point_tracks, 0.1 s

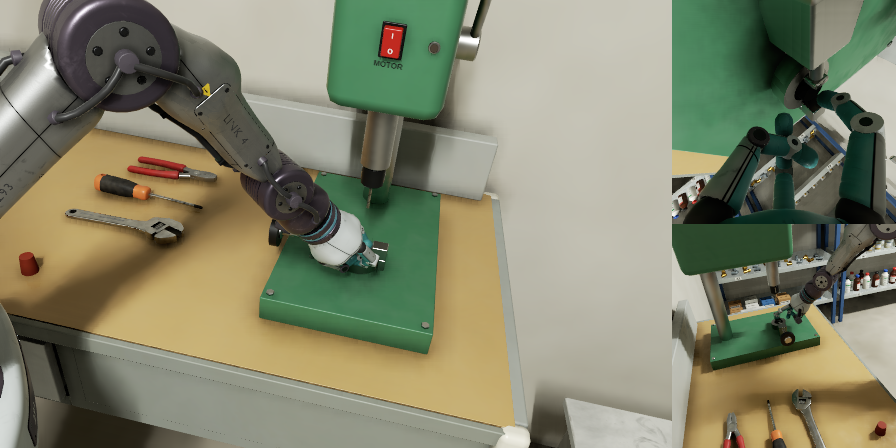R 41 58 762, 47 45 76, 74 -67 -5, 36, tips 0 23 86, 36 21 124, 8 -5 107. Camera 539, 11 -82 -56
0: (323.0, 226.2, 0.670)
1: (348.9, 276.5, 0.763)
2: (377.8, 250.3, 0.760)
3: (0.000, 0.023, 0.086)
4: (0.036, 0.021, 0.124)
5: (0.008, -0.005, 0.107)

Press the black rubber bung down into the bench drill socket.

0: (323.2, 227.8, 0.672)
1: (349.0, 277.8, 0.765)
2: (377.8, 251.6, 0.762)
3: (0.000, 0.023, 0.085)
4: (0.037, 0.021, 0.124)
